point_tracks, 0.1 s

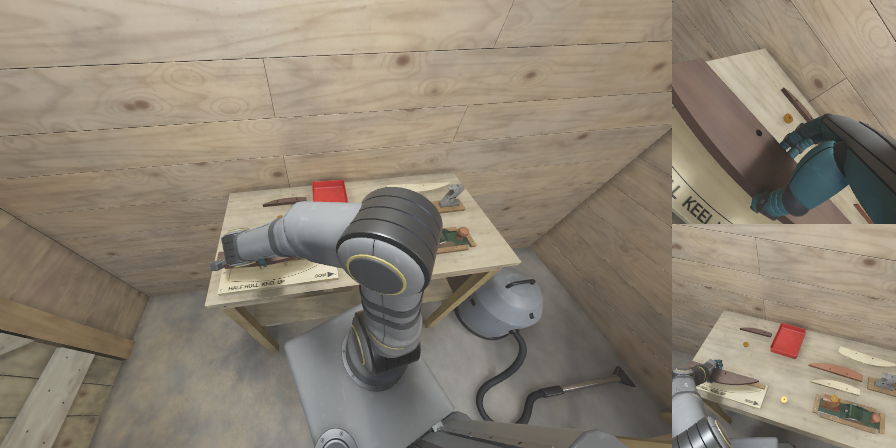R -203 85 642, 4 63 77, -16 -76 63, 51, tips 13 7 105, 18 70 106, 3 71 105. Base. Camera 1554, 0 -63 -77
0: (250.2, 226.7, 0.549)
1: (263.5, 263.4, 0.620)
2: (264.5, 242.6, 0.664)
3: (0.013, 0.007, 0.105)
4: (0.018, 0.070, 0.106)
5: (0.003, 0.071, 0.105)
base: (0.000, 0.000, 0.000)

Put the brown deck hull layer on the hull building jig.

0: (251.2, 228.6, 0.555)
1: (264.3, 262.4, 0.631)
2: (265.1, 246.1, 0.666)
3: (0.014, 0.027, 0.102)
4: (0.018, 0.059, 0.105)
5: (0.003, 0.063, 0.105)
